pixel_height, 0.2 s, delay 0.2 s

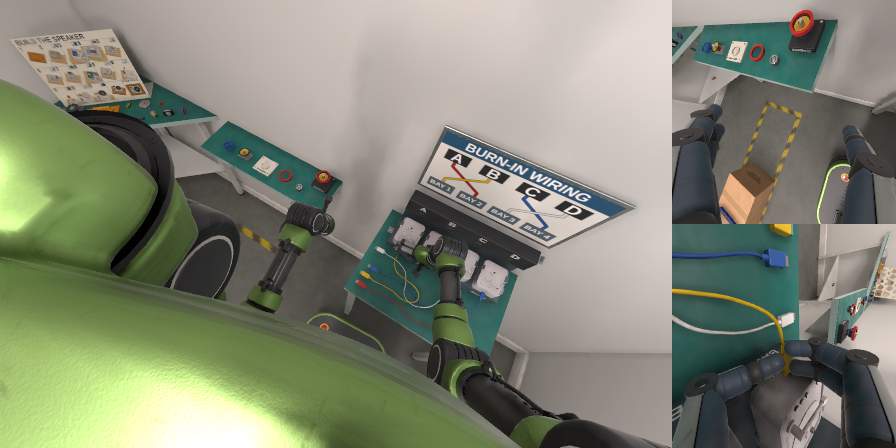R 233 947 334, -63 65 42, -56 -76 33, 1, tips 0 -8 125, 12 9 131, -12 12 132. L -82 817 412, -28 77 57, 85 48 -22, 126, tips 0 75 145, 12 -74 147, -12 -74 147. Base. Camera 998, 0 91 42, 100 0 0

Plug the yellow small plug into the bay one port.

R398250050500500500519t500488505i500510500m500506499 L311215181i500500500m500500500 B500500500
